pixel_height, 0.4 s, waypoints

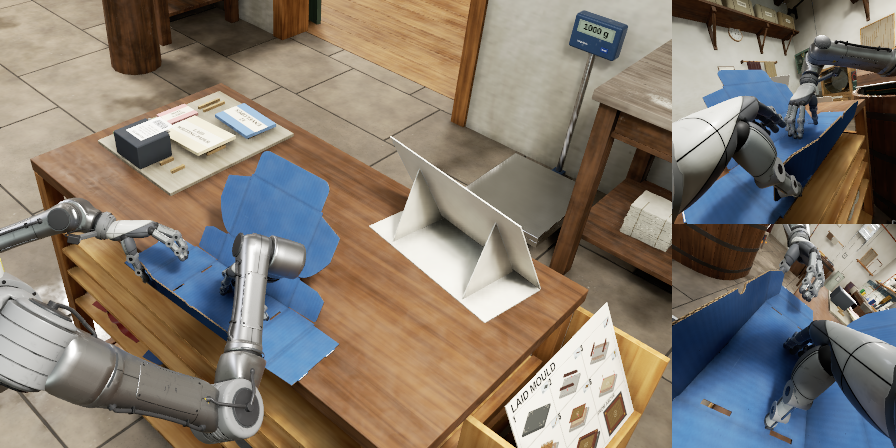R -155 1172 1164, -2 100 4, -74 -4 67, 104, tips 9 -10 133, 25 112 135, 7 111 136, -11 113 132. L -347 1129 1231, 56 74 -37, -82 53 -20, 91, tips 10 2 134, 25 -105 135, 7 -105 136, -11 -105 132. Base. Camera 1189, 3 63 78, 100 -5 0

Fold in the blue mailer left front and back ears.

R243306003496500498499t500502500i500500500m498510500r500500500 L188260056494485502499t500500499i500500500m500500500r500500500 B500500500
